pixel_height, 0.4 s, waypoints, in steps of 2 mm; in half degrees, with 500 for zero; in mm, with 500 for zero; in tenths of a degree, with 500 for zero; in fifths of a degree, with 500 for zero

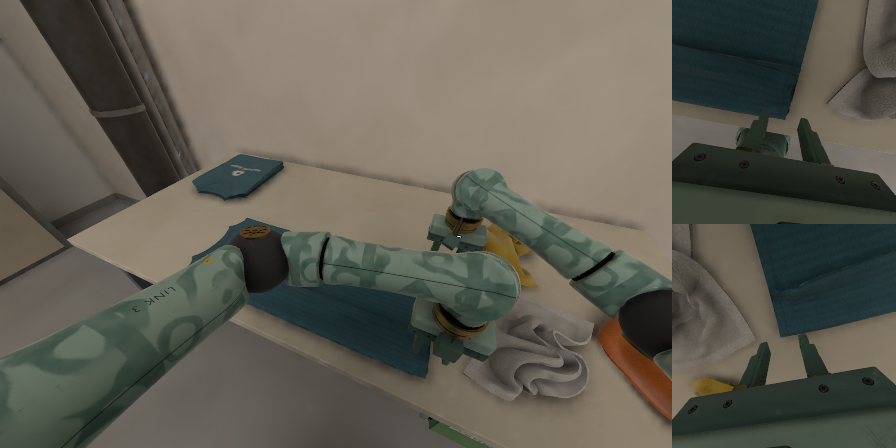R 269 437 374, -1 100 0, -91 -1 41, 40. L 175 443 165, -1 100 0, 91 0 -40, 40. Base. Head 7 40. Camera 1340, 0 64 77, 100 0 0

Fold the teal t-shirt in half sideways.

R430275423500499500500 L419359423500499500500 B500500500 E501500
